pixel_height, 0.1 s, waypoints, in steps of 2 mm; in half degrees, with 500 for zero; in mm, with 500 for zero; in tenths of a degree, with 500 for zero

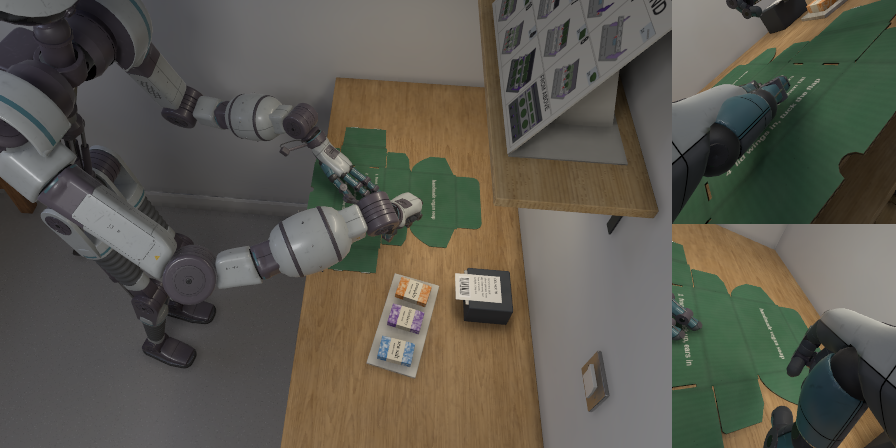R 184 1277 914, 7 99 8, 72 -11 69, 24, tips 24 27 134, 25 89 135, 8 54 93. L 19 1397 1142, 15 98 -10, -84 18 52, 37, tips 73 -128 92, 37 -178 119, 6 -193 122. Base. Camera 2220, 0 81 59, 100 0 0

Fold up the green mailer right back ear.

R401227471500501500501t500500500i500500499m500500500 L337188410501500503499t500500500i500501500m500504505 B500500499
